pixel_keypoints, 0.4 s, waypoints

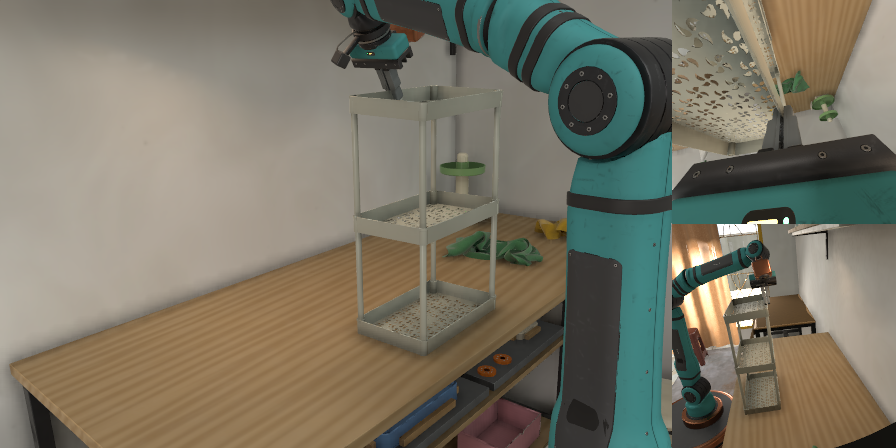R 116 -257 1146, 36 68 64, -74 -20 64, 2. Base. Camera 518, -4 -96 -26

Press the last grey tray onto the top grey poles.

R537226503561307502554306499 B500500500
